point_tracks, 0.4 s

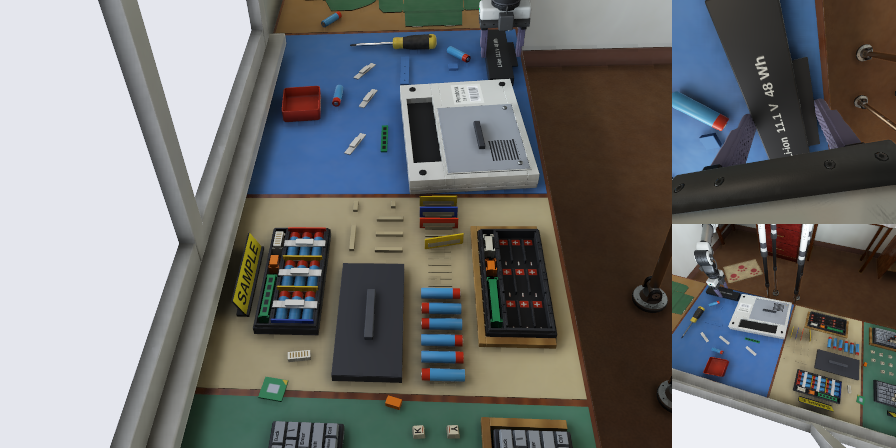R 392 -411 1667, 8 72 69, 99 0 -11, 70. Base. Camera 1679, -8 -72 -69
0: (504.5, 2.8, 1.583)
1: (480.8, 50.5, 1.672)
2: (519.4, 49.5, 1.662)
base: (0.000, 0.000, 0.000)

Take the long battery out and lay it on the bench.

0: (504.6, 2.8, 1.583)
1: (477.7, 50.6, 1.673)
2: (522.7, 49.4, 1.661)
